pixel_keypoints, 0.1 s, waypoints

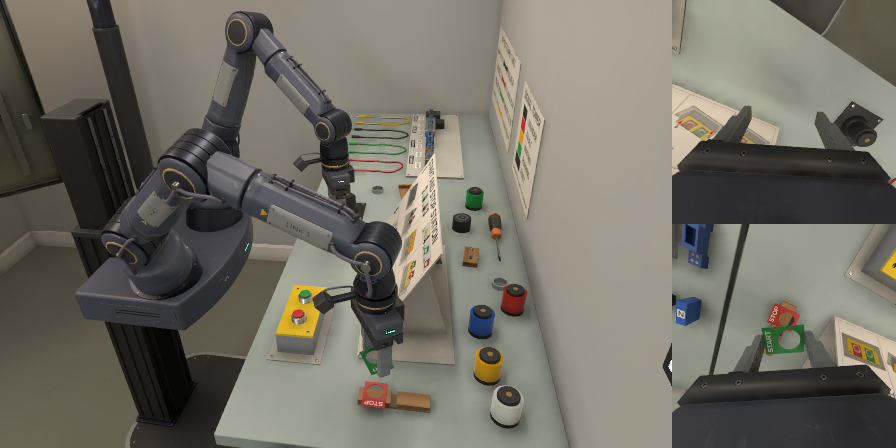R 69 229 882, 4 85 52, -34 -48 81, 55. L 3 -37 1304, 4 85 52, -23 -50 84, 88. Base. Camera 769, -4 -85 -52

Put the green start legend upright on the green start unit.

R512578567527670573502641553 L498413500495463500505492500 B500500500
